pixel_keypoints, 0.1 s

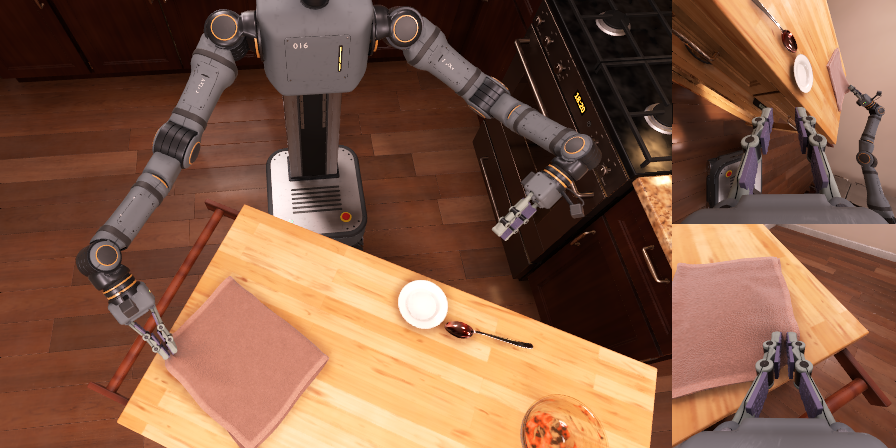R -355 260 954, 49 84 25, -78 55 -29, 6. L 387 13 1047, -63 73 25, -60 -27 -75, 30. Camera 1948, 3 -44 -90

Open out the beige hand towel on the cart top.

R298620512335682510327691512 L705449500
